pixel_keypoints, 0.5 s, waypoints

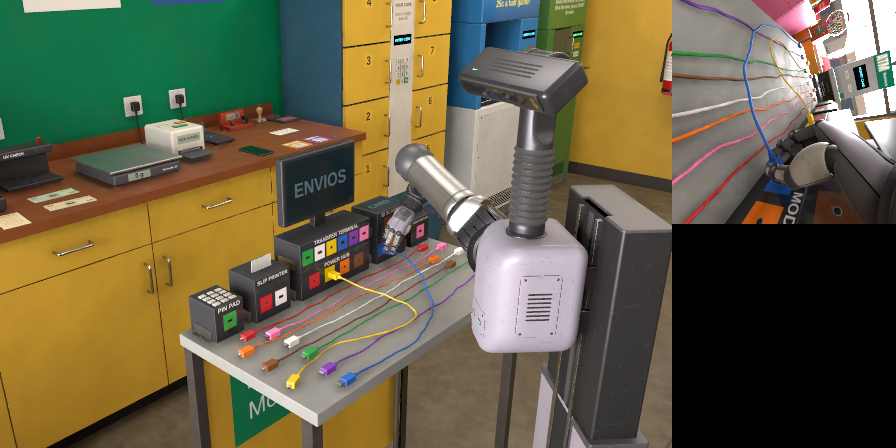R 154 68 1809, -27 84 48, -52 29 -80, 10, tips 14 27 105, 20 48 105, 5 52 106, -9 35 48. Base. Camera 1617, -1 -93 -36

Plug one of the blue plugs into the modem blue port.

R565477509552531505549534509t500520493i498491496m500488495r500498502 B500500500
